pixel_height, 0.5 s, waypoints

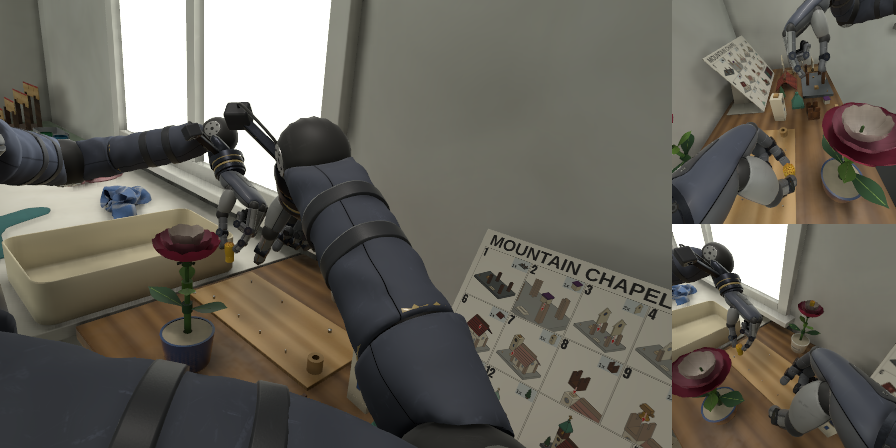R -65 252 554, -42 89 18, 40 0 92, 18, tips 15 23 124, 15 70 126, 6 44 74, -10 40 66, -21 39 59. L -155 323 716, -17 89 -41, -92 0 38, 5, tips 15 -32 124, 16 -60 124, 7 -44 63, -10 -41 57, -21 -40 52. Camera 503, 4 35 94, 99 -11 0

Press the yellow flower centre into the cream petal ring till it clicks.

R270248251500500500501t500500500i500500500m500500499r500500500l500500499 L216194284499500500495t500494498i501507498m500499499r499499499l500499499
